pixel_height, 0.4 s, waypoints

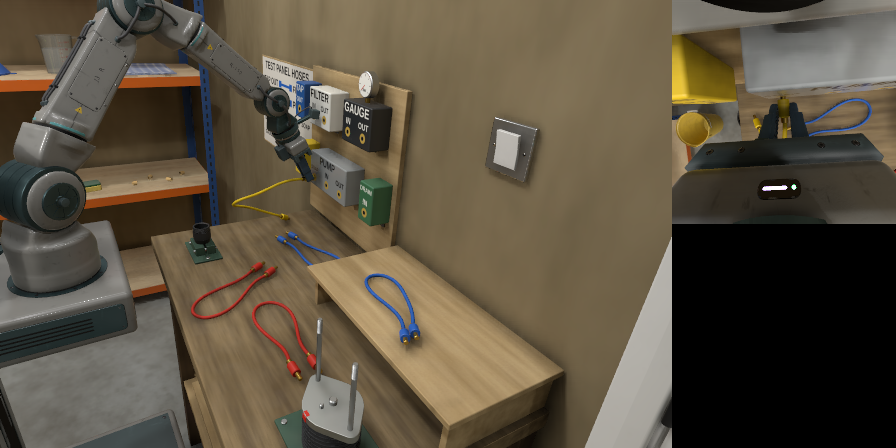R -60 409 1158, 39 90 21, 47 0 -88, 15. Camera 582, 2 43 90, 100 -5 0

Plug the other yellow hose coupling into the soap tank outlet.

R303171182499500501518
